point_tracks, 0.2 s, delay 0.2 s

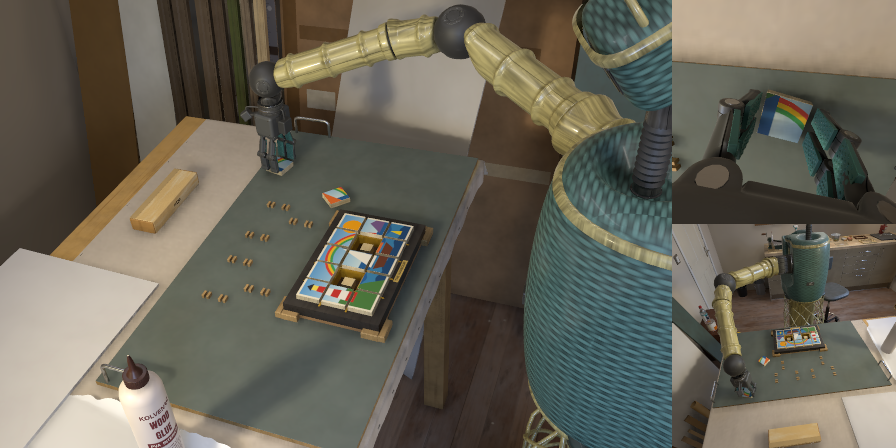R -151 -172 1985, 7 77 63, 55 -56 62, 60. Base. Camera 2073, -8 -77 -63
0: (271.6, 117.7, 1.909)
1: (268.1, 165.0, 1.960)
2: (286.4, 149.7, 2.009)
base: (0.000, 0.000, 0.000)

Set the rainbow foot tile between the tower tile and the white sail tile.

0: (272.0, 119.7, 1.912)
1: (268.5, 166.8, 1.963)
2: (286.7, 151.5, 2.013)
